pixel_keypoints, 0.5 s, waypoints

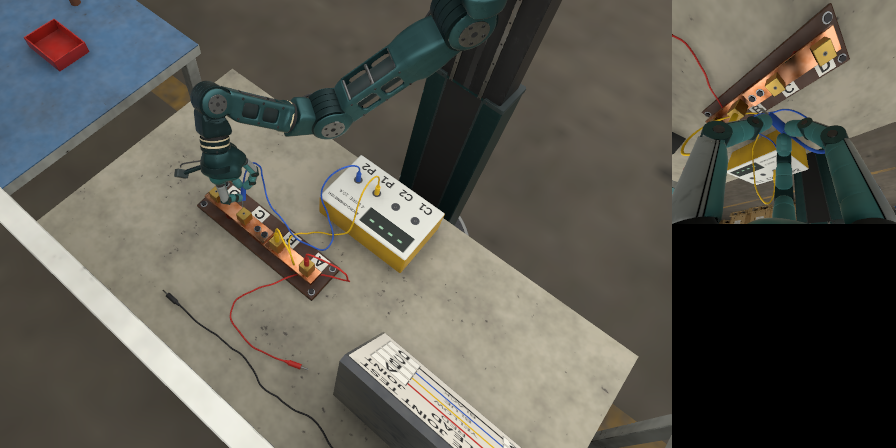R -217 -86 1214, 20 40 90, 27 -90 34, 14, tips 0 -25 152, 9 5 150, -9 5 150. Base. Camera 1228, 4 -46 -89

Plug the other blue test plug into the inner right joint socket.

R389439503402456517403443508t500500500i490495494m510495494 B500500500
